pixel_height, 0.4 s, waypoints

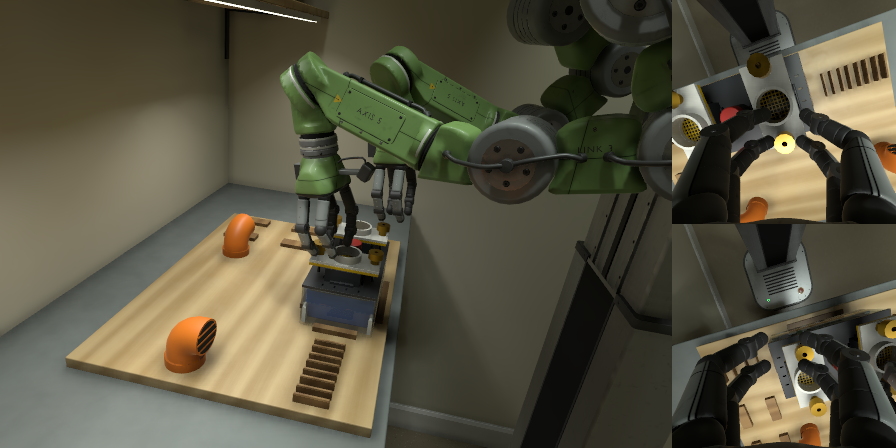R 145 300 809, 13 98 -12, -43 -5 -90, 33, tips 18 -25 147, 18 25 147, -18 25 147, -18 -24 147. L 23 318 676, 21 98 -6, -51 6 -86, 31, tips 18 24 147, 18 -22 146, -18 -18 146, -18 23 148. Base. Camera 473, 4 39 92, 100 -10 0

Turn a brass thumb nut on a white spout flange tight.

R394210173500500500501t500499500i500501500m500501500r500500500 L331239155498419496500t500500500i500500500m500501501r500499500 B500500500
